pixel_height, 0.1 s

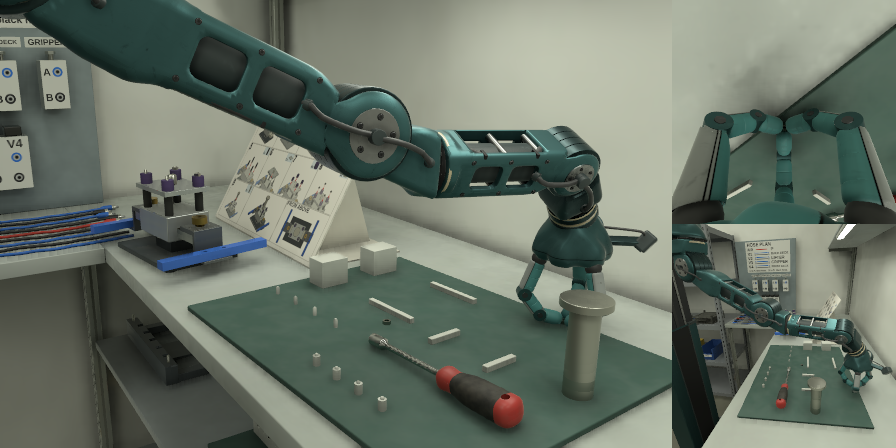R 306 356 815, 0 100 1, -60 0 -80, 7, tips 0 -11 136, 10 6 136, -10 6 136. Base. Camera 361, 0 26 97, 100 0 0

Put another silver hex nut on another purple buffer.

R563325004500500500493t500502498i496498497m504498497 B500500500
